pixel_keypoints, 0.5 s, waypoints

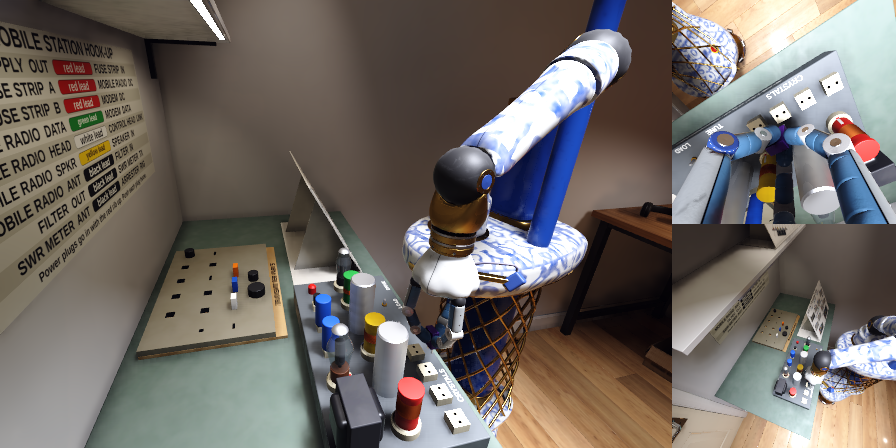R 152 173 518, -4 94 35, -73 21 -65, 6, tips 0 -13 145, 7 4 144, -10 6 145. Base. Camera 497, 3 -92 -40

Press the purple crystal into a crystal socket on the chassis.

R610578496600674499593683507t499514493i493496496m514484488 B500500500
